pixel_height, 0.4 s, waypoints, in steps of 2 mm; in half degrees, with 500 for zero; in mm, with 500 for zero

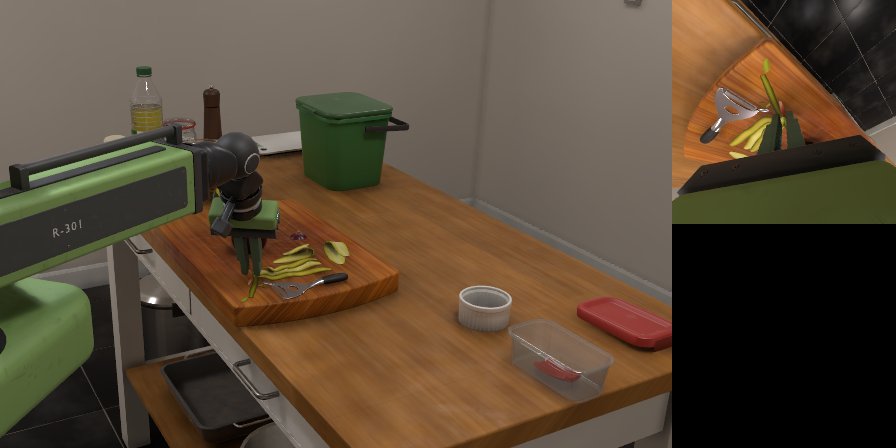R -138 616 1385, 4 91 40, -99 0 10, 10. Camera 1585, 1 36 93, 100 -2 0

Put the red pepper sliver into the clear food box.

R250271479
